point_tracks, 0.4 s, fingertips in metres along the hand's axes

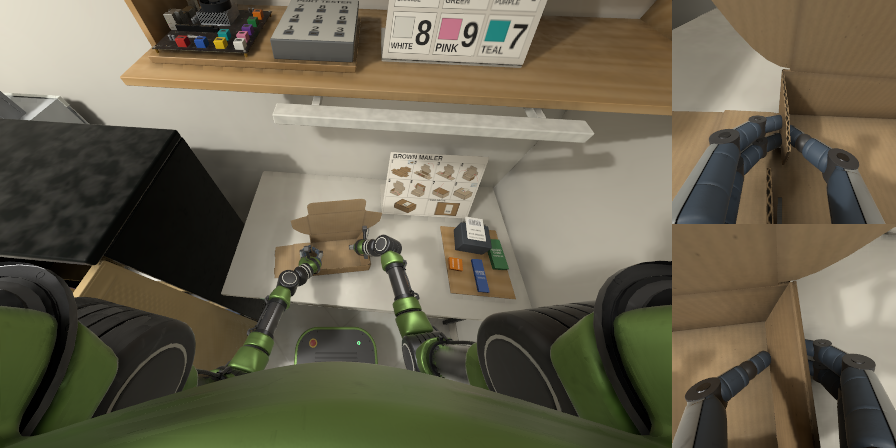R 120 97 1009, 4 4 100, 99 -9 -4, 24, tips 0 -22 142, 12 19 144, -12 19 145. L -106 112 987, -3 -42 91, 100 -5 2, 0, tips 0 6 144, 12 -8 145, -12 -7 146. Base. Head 0 60. Camera 950, 0 -50 -87
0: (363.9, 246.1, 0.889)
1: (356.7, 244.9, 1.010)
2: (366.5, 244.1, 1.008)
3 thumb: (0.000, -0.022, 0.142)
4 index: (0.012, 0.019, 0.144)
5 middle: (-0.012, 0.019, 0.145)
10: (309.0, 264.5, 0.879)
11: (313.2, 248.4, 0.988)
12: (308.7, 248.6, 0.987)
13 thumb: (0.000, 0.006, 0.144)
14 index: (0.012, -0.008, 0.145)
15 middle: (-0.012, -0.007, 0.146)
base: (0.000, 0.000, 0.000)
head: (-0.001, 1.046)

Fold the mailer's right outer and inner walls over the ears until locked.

0: (364.2, 246.0, 0.892)
1: (360.4, 244.7, 1.012)
2: (364.8, 244.3, 1.011)
3 thumb: (0.000, -0.004, 0.137)
4 index: (0.012, -0.002, 0.139)
5 middle: (-0.012, -0.002, 0.138)
10: (309.3, 265.7, 0.886)
11: (313.6, 249.4, 0.994)
12: (309.1, 249.6, 0.994)
13 thumb: (0.000, -0.020, 0.127)
14 index: (0.012, 0.015, 0.134)
15 middle: (-0.012, 0.015, 0.134)
